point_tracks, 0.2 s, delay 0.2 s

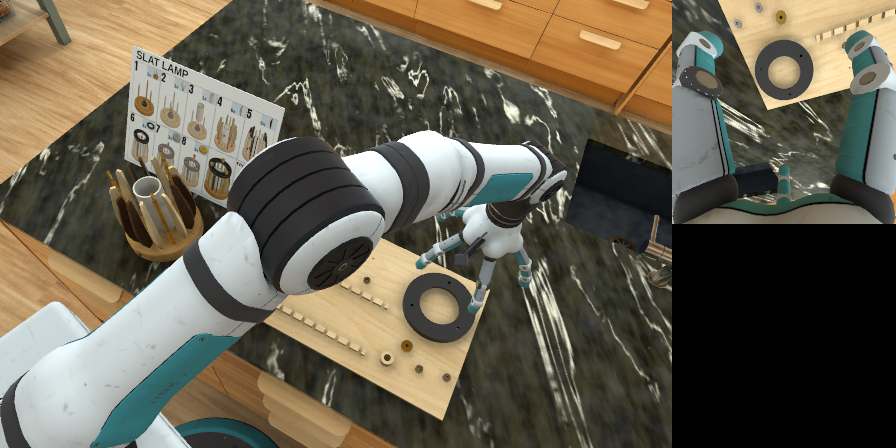R 254 65 833, -8 55 83, 15 -82 55, 158, tips 0 -100 141, 95 -31 141, 58 81 140, -58 80 141, -95 -31 141. Base. Camera 954, 7 -55 -83
0: (495.3, 222.9, 0.733)
1: (471.9, 301.8, 0.784)
2: (470.3, 219.0, 0.882)
3: (0.000, -0.100, 0.141)
4: (0.095, -0.031, 0.141)
5: (0.058, 0.081, 0.140)
6: (-0.058, 0.080, 0.141)
7: (-0.095, -0.031, 0.141)
base: (0.000, 0.000, 0.000)

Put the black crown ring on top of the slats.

0: (470.6, 257.5, 0.831)
1: (451.8, 325.7, 0.883)
2: (452.2, 248.6, 0.980)
3: (0.000, -0.100, 0.140)
6: (-0.059, 0.081, 0.141)
